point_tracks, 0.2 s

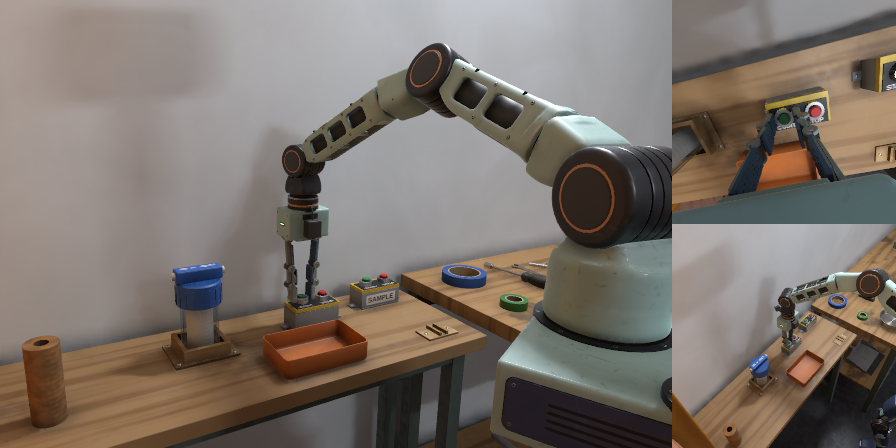R -74 142 1167, -3 97 25, 84 -11 54, 30. Camera 505, 3 -97 -24
0: (301.4, 235.3, 1.137)
1: (290.2, 291.1, 1.154)
2: (310.5, 287.1, 1.180)

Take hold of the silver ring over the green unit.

0: (301.4, 235.3, 1.137)
1: (291.2, 290.1, 1.159)
2: (309.6, 288.0, 1.174)
